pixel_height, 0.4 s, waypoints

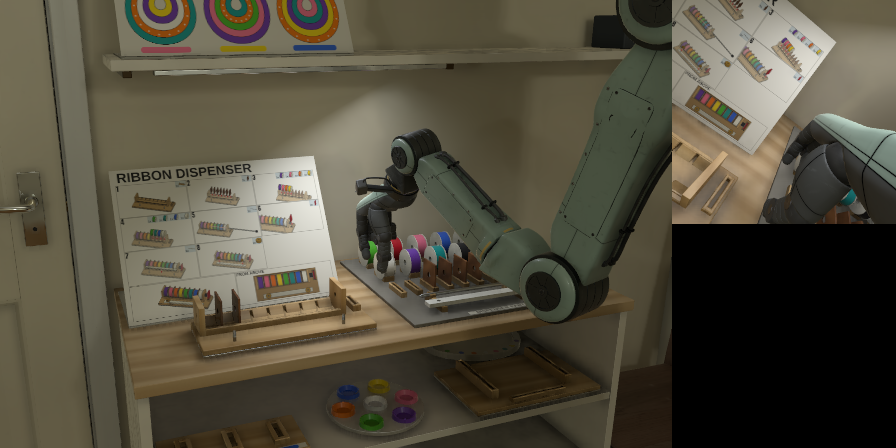R 75 445 1294, -1 100 0, -35 0 94, 36, tips 20 18 149, 19 94 150, 8 53 89, -13 48 79. Base. Camera 542, 0 28 96, 100 0 0

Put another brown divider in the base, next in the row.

R430251088500501499501t500500500i500500500m500500500r500500500 B500500500
